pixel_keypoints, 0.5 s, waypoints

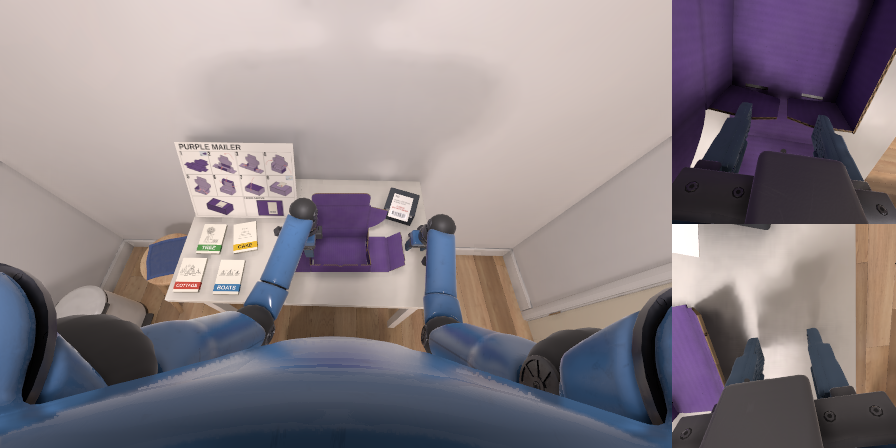R 294 85 955, -6 34 94, 100 3 5, 46. L -90 75 906, 0 50 87, 0 87 -50, 63. Base. Camera 1699, 0 -50 -86

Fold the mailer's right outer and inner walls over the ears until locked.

R572517499553531499570532499 L470507509473549504474513510 B500500500
